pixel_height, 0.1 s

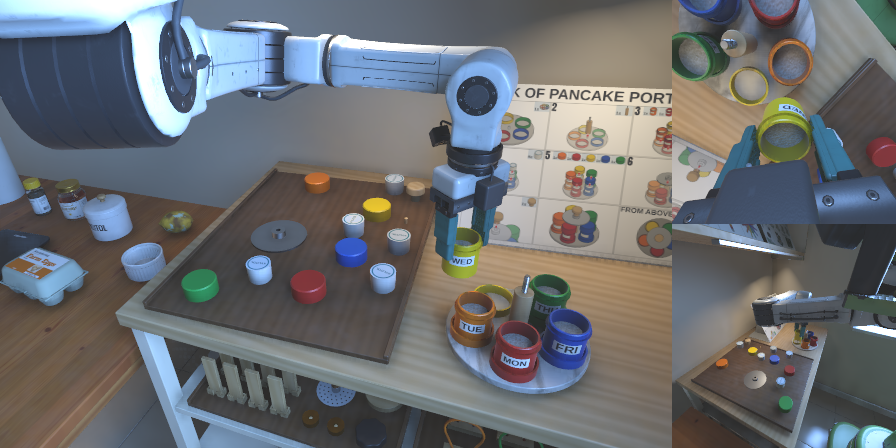R 164 396 561, -1 100 0, -87 -1 -49, 56. Base. Camera 531, -3 54 84, 100 5 0

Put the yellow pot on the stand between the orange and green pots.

R489241134501516499494 B500500500
